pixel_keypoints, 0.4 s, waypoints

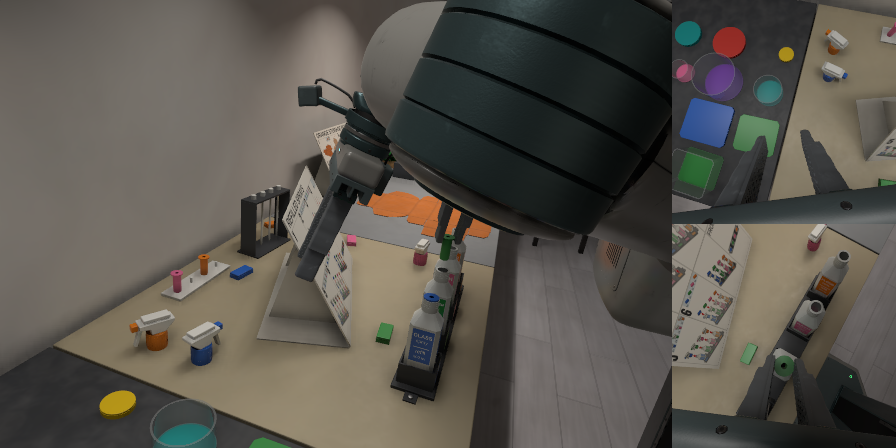R 217 22 872, -9 75 66, 100 8 4, 25. L -37 48 603, -42 85 32, -2 -36 93, 45. Base. Camera 563, 9 -93 -36

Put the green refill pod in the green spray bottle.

R628449500602522499621525499 L510434502472537502470570502 B500500500
